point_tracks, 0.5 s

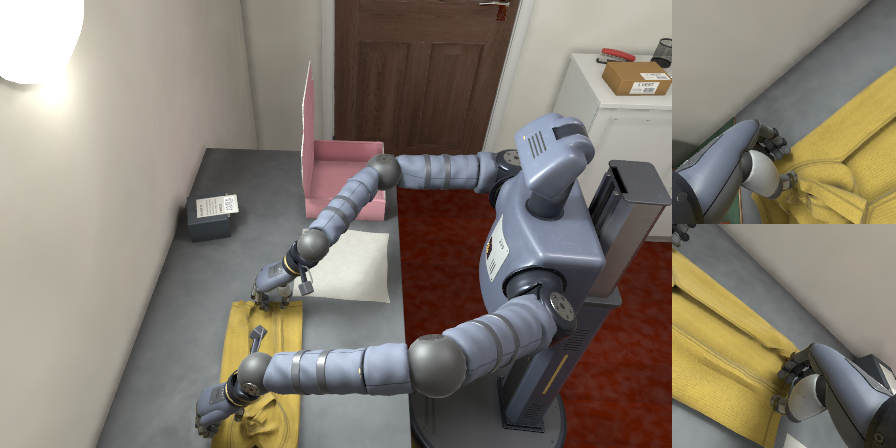R -153 202 1286, 0 71 70, -100 4 -4, 25, tips 15 27 124, 21 67 125, 4 67 125, -13 68 122, -28 70 109. L -223 394 1064, 8 71 70, 100 -4 -8, 26, tips 15 -27 124, 21 -67 125, 4 -67 125, -12 -68 122, -28 -69 109. Base. Camera 1879, 1 -71 -70
0: (268.6, 273.2, 1.202)
1: (282.3, 303.9, 1.287)
2: (263.9, 304.7, 1.286)
3: (0.015, 0.027, 0.124)
4: (0.021, 0.067, 0.125)
5: (0.004, 0.067, 0.125)
6: (-0.013, 0.068, 0.122)
7: (-0.028, 0.070, 0.109)
10: (211.6, 386.6, 0.981)
11: (237.2, 415.3, 1.062)
12: (215.4, 415.5, 1.066)
13: (0.015, -0.027, 0.124)
14: (0.021, -0.067, 0.125)
15: (0.004, -0.067, 0.125)
16: (-0.012, -0.068, 0.122)
17: (-0.028, -0.069, 0.109)
base: (0.000, 0.000, 0.000)

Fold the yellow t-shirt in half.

0: (266.0, 261.9, 1.216)
1: (279.6, 292.9, 1.301)
2: (261.3, 293.8, 1.299)
3: (0.015, 0.026, 0.125)
4: (0.021, 0.068, 0.125)
10: (207.7, 379.8, 0.969)
11: (230.7, 409.9, 1.052)
12: (208.3, 409.3, 1.054)
13: (0.015, -0.026, 0.124)
14: (0.021, -0.068, 0.125)
17: (-0.028, -0.070, 0.109)
